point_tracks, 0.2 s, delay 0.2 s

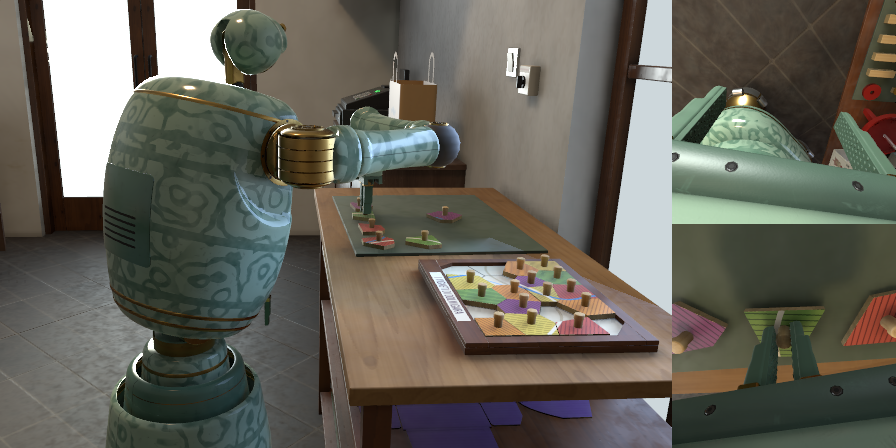R 76 -41 1597, -1 96 28, 24 27 -93, 14. L -254 268 1764, -2 96 27, 100 4 -8, 110. Base. Camera 1243, 2 -96 -28
0: (366.1, 160.3, 1.564)
1: (362.9, 205.2, 1.613)
2: (366.8, 208.6, 1.581)
10: (243.9, 278.2, 1.732)
11: (267.6, 319.5, 1.760)
12: (222.0, 317.0, 1.769)
base: (0.000, 0.000, 0.000)

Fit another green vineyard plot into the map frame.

0: (372.0, 144.0, 1.532)
1: (369.1, 191.0, 1.575)
2: (372.2, 192.8, 1.557)
10: (243.8, 278.1, 1.732)
11: (267.5, 319.4, 1.759)
12: (221.9, 317.0, 1.769)
